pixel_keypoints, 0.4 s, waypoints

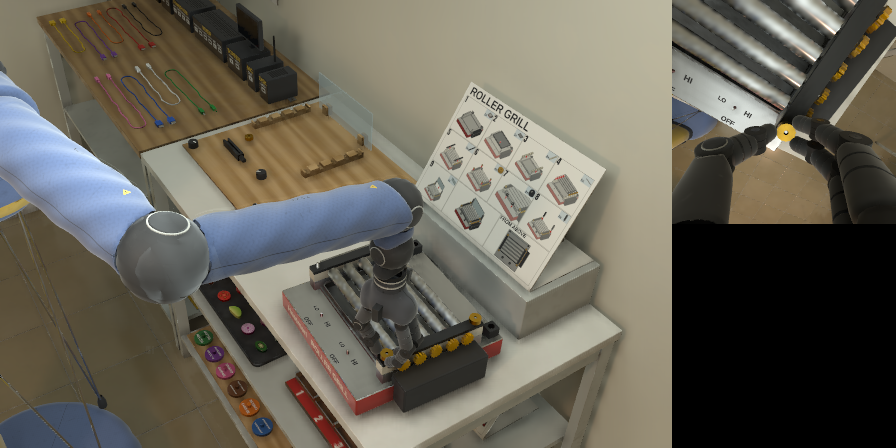R 96 244 1510, 0 78 63, 84 34 -42, 17, tips 0 -21 177, 15 20 177, -15 19 178. Base. Camera 2160, 0 -78 -63

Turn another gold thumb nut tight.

R551621498536689492560685505t500495500i500505500m500505500 B500500500
